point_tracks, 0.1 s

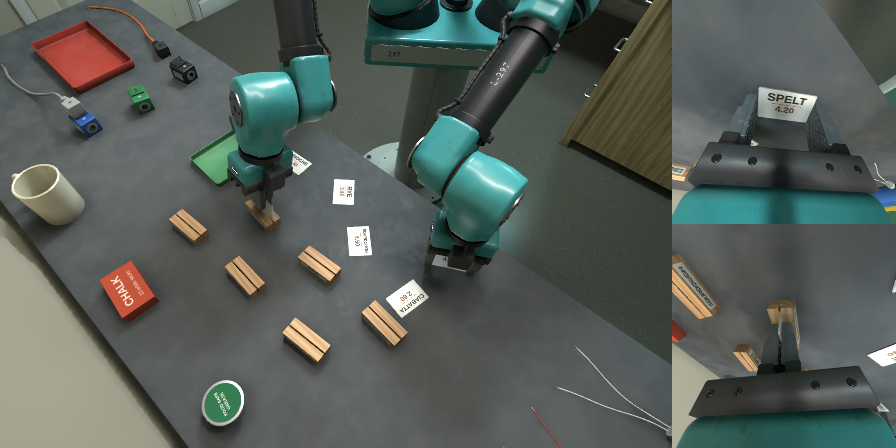R -135 -48 700, -16 65 75, 74 -42 52, 1. L 196 61 672, 0 53 84, 97 20 -13, 60. Camera 1412, 0 -54 -84
0: (260.2, 142.4, 0.611)
1: (254.3, 198.6, 0.695)
2: (264.2, 194.0, 0.706)
10: (470.0, 220.5, 0.571)
11: (473.5, 263.3, 0.667)
12: (426.1, 253.5, 0.677)

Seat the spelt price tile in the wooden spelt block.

0: (249.7, 149.4, 0.603)
1: (253.2, 201.6, 0.696)
2: (262.7, 196.1, 0.705)
10: (469.6, 221.2, 0.573)
11: (472.3, 263.5, 0.669)
12: (426.8, 254.4, 0.679)
